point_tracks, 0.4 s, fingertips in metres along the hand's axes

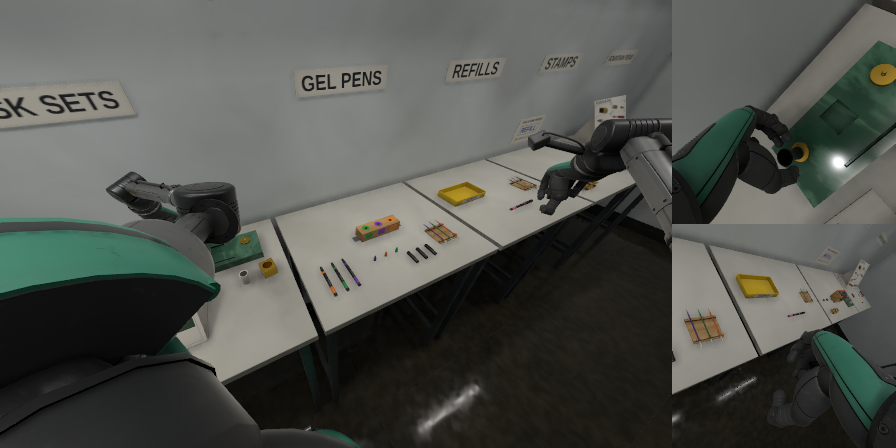R 491 -43 539, 2 78 62, 50 -55 67, 26, tips 16 19 107, 16 76 108, 6 43 75, -10 40 66, -22 39 60. L -499 60 712, 10 94 33, 24 30 -92, 34, tips 15 -22 124, 24 -71 125, 6 -71 125, -10 -40 66, -21 -39 59. Base. Head 35 38. Camera 580, -2 -78 -63
0: (570.8, 157.0, 0.464)
1: (540.4, 210.1, 0.523)
2: (538.2, 200.6, 0.554)
3 thumb: (0.016, 0.019, 0.107)
4 index: (0.016, 0.076, 0.108)
5 middle: (0.006, 0.043, 0.075)
6 ring: (-0.010, 0.040, 0.066)
7 little: (-0.022, 0.039, 0.060)
10: (164.8, 205.4, 0.672)
11: (174.6, 245.1, 0.687)
12: (181.4, 238.6, 0.737)
13 thumb: (0.015, -0.022, 0.124)
14 index: (0.024, -0.071, 0.125)
15 middle: (0.006, -0.071, 0.125)
16 ring: (-0.010, -0.040, 0.066)
17 little: (-0.021, -0.039, 0.059)
base: (0.000, 0.000, 0.000)
head: (0.611, 0.656)

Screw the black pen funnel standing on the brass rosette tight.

0: (570.8, 157.0, 0.464)
1: (540.3, 210.2, 0.523)
2: (538.1, 200.5, 0.554)
3 thumb: (0.016, 0.018, 0.107)
5 middle: (0.006, 0.043, 0.074)
7 little: (-0.021, 0.039, 0.060)
10: (164.0, 205.5, 0.673)
11: (175.5, 244.4, 0.692)
12: (180.5, 239.3, 0.733)
13 thumb: (0.015, -0.023, 0.124)
14 index: (0.024, -0.064, 0.125)
15 middle: (0.006, -0.063, 0.125)
16 ring: (-0.010, -0.040, 0.065)
17 little: (-0.022, -0.039, 0.059)
head: (0.611, 0.655)
